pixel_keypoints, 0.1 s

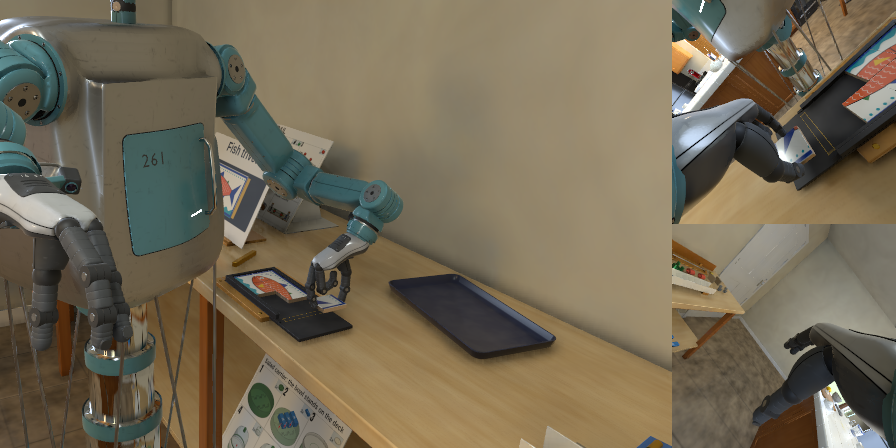R -204 85 490, 17 98 -7, 75 -17 -64, 96, tips 15 -12 123, 21 106 124, 4 106 125. L -16 150 1251, -6 95 29, 82 -12 56, 33, tips 15 -14 124, 15 -78 125, 7 -45 63. Base. Camera 572, 7 -95 -29

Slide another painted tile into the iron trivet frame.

R219436500t500500500i500500500 L495532503499613500483619506t501487498i501514498m500500500 B500500500
